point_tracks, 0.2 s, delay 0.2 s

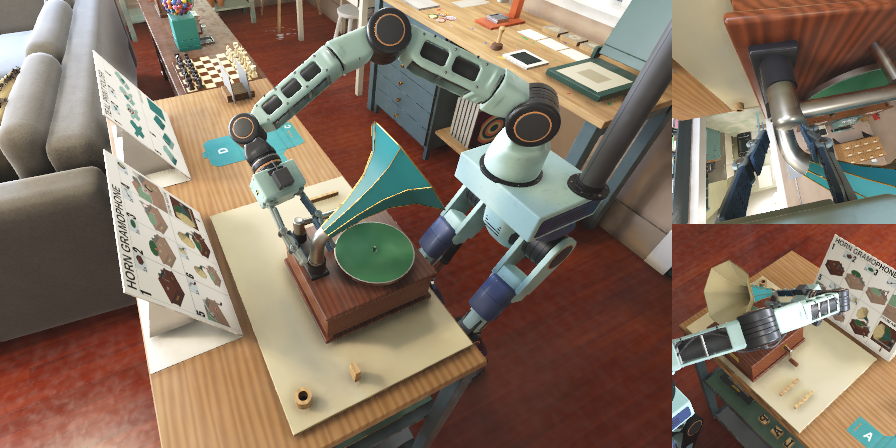R -44 48 807, 50 86 -12, 80 -41 43, 54. Base. Camera 794, 1 -69 -72
0: (284.2, 196.3, 0.821)
1: (297.6, 254.7, 0.791)
2: (327.9, 238.8, 0.823)
base: (0.000, 0.000, 0.000)

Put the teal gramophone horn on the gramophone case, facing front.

0: (270.6, 172.9, 0.829)
1: (283.3, 229.9, 0.799)
2: (313.9, 215.0, 0.831)
